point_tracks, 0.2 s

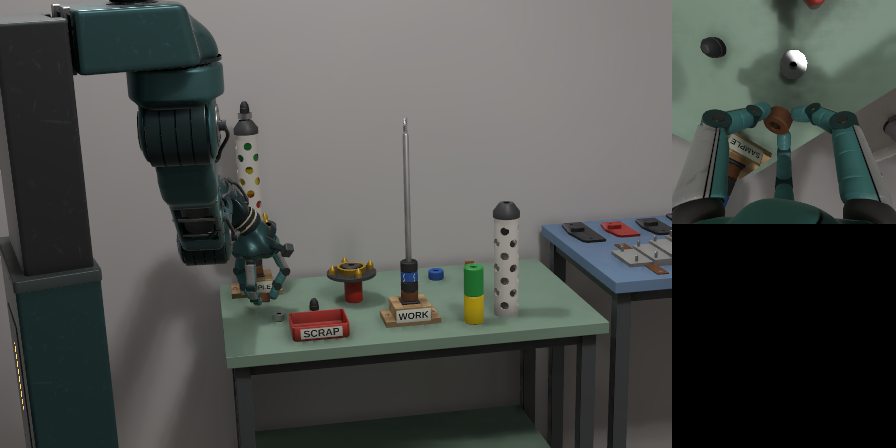R -156 146 2086, 6 93 36, -94 18 -29, 31, tips 0 -27 153, 16 9 150, -22 13 152. Base. Camera 721, -4 -96 -26
0: (253.6, 240.0, 2.043)
1: (270.9, 291.8, 2.094)
2: (247.1, 296.6, 2.079)
3: (0.000, -0.027, 0.153)
4: (0.016, 0.009, 0.150)
5: (-0.022, 0.013, 0.152)
base: (0.000, 0.000, 0.000)

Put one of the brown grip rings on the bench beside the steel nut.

0: (254.3, 246.7, 2.047)
1: (267.7, 299.0, 2.095)
2: (251.0, 302.4, 2.085)
3: (0.000, -0.021, 0.151)
4: (0.017, 0.010, 0.150)
5: (-0.017, 0.009, 0.150)
